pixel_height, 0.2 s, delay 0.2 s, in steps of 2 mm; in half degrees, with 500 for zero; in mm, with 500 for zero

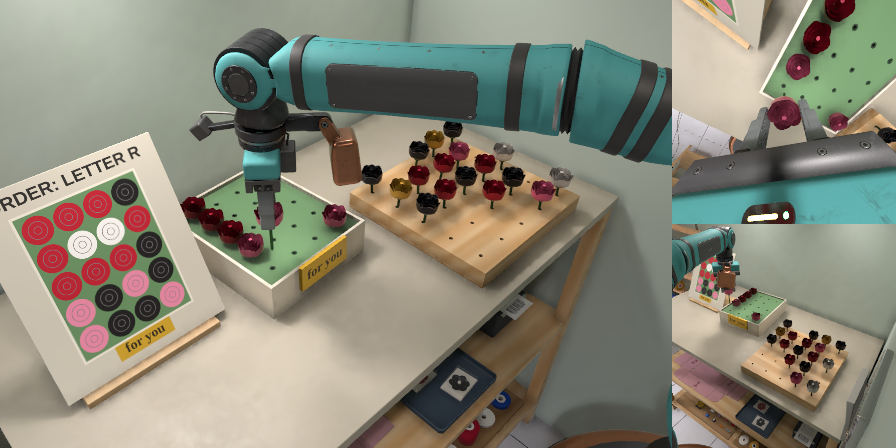R -97 538 698, 0 100 0, -6 0 100, 40. Camera 1515, 0 63 78, 100 -1 0

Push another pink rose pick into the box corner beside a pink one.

R268221479500500500496
